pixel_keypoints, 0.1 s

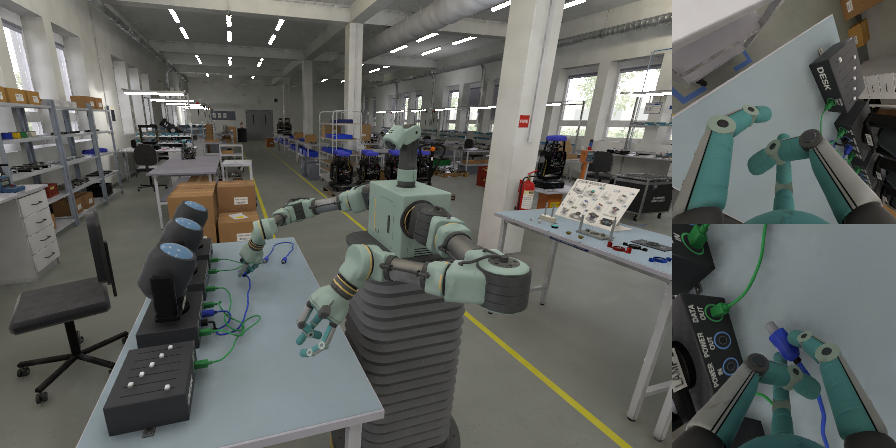R -378 193 1411, -45 72 53, 69 65 -31, 26, tips 0 29 102, 15 5 151, -18 5 151. L -85 270 783, -63 78 4, -73 -56 -40, 36, tips 0 -28 102, 22 -12 147, -21 -13 147. Base. Camera 1505, 1 -96 -29

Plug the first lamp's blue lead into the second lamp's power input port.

R419538507403566493409572500t500500499i482498493m520497493 L495614500452666499472683502t500499500i500500500m500499500 B500500500
